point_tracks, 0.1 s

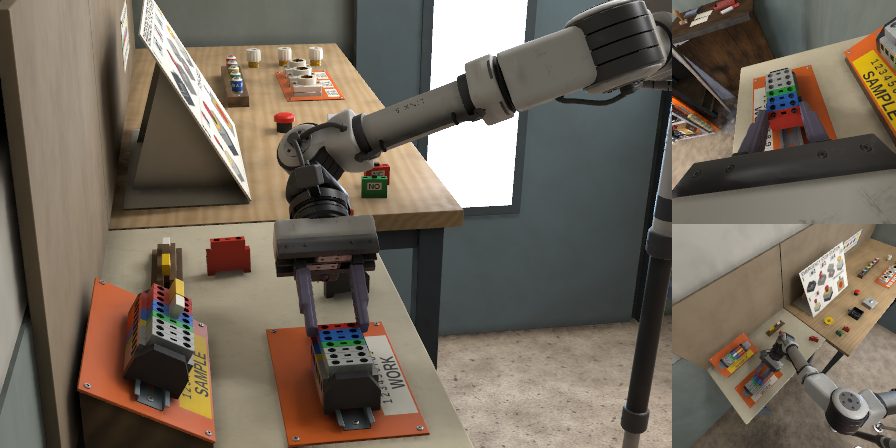R 1 102 1031, 13 81 -57, -99 6 -15, 43. Base. Camera 539, 1 -93 -38
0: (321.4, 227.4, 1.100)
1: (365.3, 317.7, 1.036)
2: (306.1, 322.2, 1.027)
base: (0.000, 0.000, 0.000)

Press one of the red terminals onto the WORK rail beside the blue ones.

0: (321.4, 227.4, 1.100)
1: (370.8, 317.3, 1.037)
2: (300.4, 322.6, 1.026)
